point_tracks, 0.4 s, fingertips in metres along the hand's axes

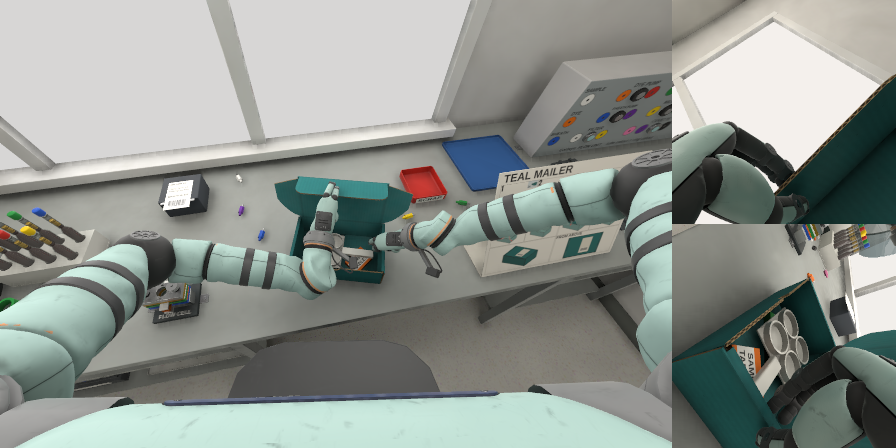R 126 66 702, 4 26 97, -99 -10 7, 12, tips 12 25 104, 18 49 106, 3 50 105. L -5 -70 610, 12 -54 83, -5 83 55, 8, tips 13 -31 104, 18 -50 106, 8 -52 106. Base. Head -1 55. Camera 696, 0 -57 -82
0: (388.8, 238.8, 0.586)
1: (387.7, 248.1, 0.700)
2: (375.8, 246.9, 0.703)
3 thumb: (0.012, 0.025, 0.104)
4 index: (0.018, 0.049, 0.106)
5 middle: (0.003, 0.050, 0.105)
10: (324.8, 220.5, 0.510)
11: (332.5, 198.6, 0.618)
12: (333.1, 188.0, 0.603)
13 thumb: (0.013, -0.031, 0.104)
14 index: (0.018, -0.050, 0.106)
15 middle: (0.008, -0.052, 0.106)
base: (0.000, 0.000, 0.000)
head: (-0.026, 0.956)

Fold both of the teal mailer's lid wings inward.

0: (392.1, 234.3, 0.545)
1: (396.0, 245.7, 0.658)
2: (372.1, 243.2, 0.662)
3 thumb: (0.013, 0.013, 0.104)
4 index: (0.018, 0.066, 0.105)
5 middle: (0.003, 0.066, 0.105)
10: (322.1, 219.9, 0.467)
11: (330.3, 206.5, 0.585)
12: (331.5, 185.0, 0.561)
13 thumb: (0.013, -0.018, 0.104)
14 index: (0.018, -0.061, 0.106)
15 middle: (0.005, -0.061, 0.105)
